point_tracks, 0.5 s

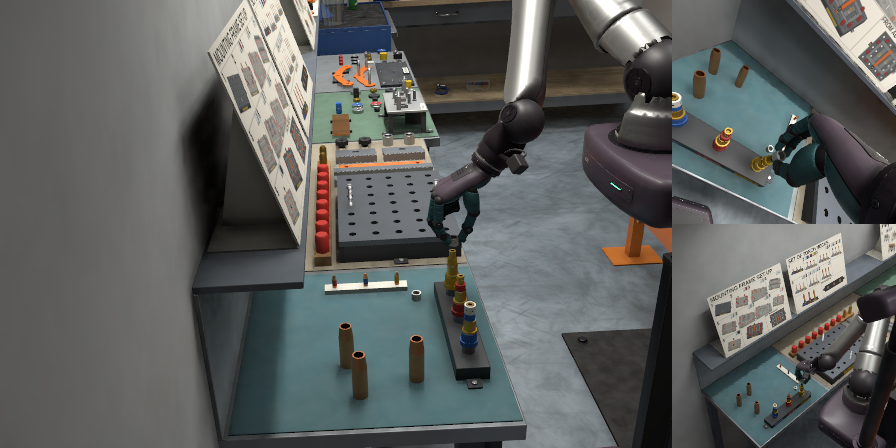R 214 22 1287, 5 90 44, -100 5 2, 11, tips 15 32 124, 23 59 125, 6 57 125, -10 42 56, -22 42 51. Base. Camera 753, -6 -89 -45
0: (454.1, 173.9, 1.234)
1: (461.0, 234.6, 1.286)
2: (444.0, 235.4, 1.287)
3: (0.015, 0.032, 0.124)
4: (0.023, 0.059, 0.125)
5: (0.006, 0.057, 0.125)
6: (-0.010, 0.042, 0.056)
7: (-0.022, 0.042, 0.051)
base: (0.000, 0.000, 0.000)

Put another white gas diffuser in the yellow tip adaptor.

0: (454.6, 178.6, 1.237)
1: (458.5, 239.1, 1.290)
2: (447.5, 239.6, 1.290)
3: (0.016, 0.045, 0.120)
4: (0.022, 0.053, 0.123)
5: (0.006, 0.051, 0.122)
7: (-0.021, 0.041, 0.052)
